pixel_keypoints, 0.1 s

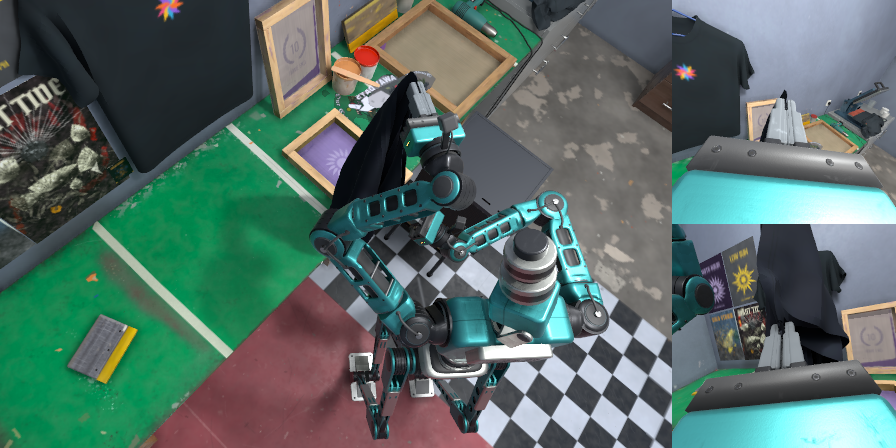R 167 -52 1108, -75 -58 -32, 44 -79 42, 7. L 147 -244 797, -23 -90 36, 96 -16 21, 2. Camera 1319, 14 -40 -91

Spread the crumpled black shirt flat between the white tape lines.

R595508500562472501564464498 L598383500583301499574303500
